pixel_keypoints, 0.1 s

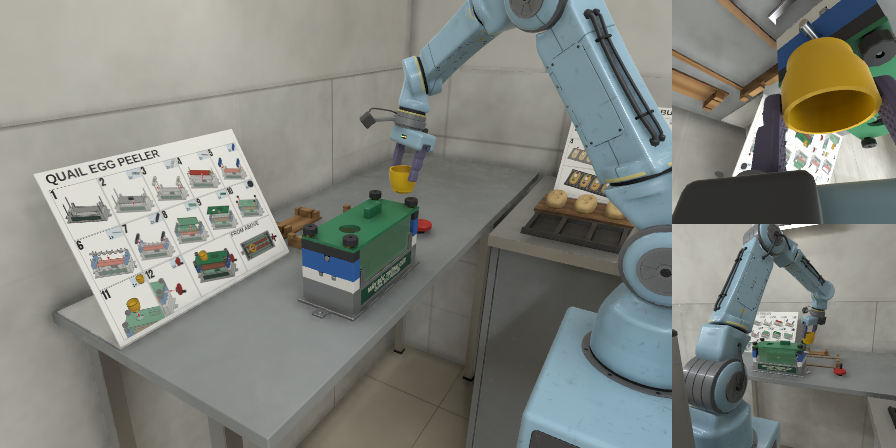R 130 -119 1029, -23 93 27, 44 35 -83, 56. Base. Camera 474, 0 -93 -38

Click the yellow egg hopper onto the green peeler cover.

R564321452540403451556414456
